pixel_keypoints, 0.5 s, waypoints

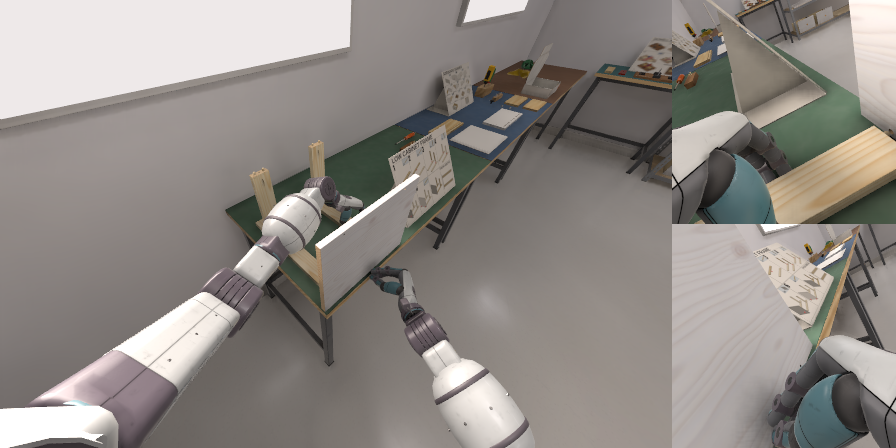R 135 176 816, -71 -10 69, 62 -56 55, 0, tips 21 51 153, 34 64 155, 9 63 154. L 73 8 987, 12 78 62, -75 47 -45, 54, tips 22 -22 153, 33 -97 154, 9 -95 153. Base. Head 2 46. Camera 1537, 0 -70 -72

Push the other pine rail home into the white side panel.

R571590500537579500540573500t500502500i500500499m500499500 L514466501511507503522497497t503470494i499515497m499514497 B500500500
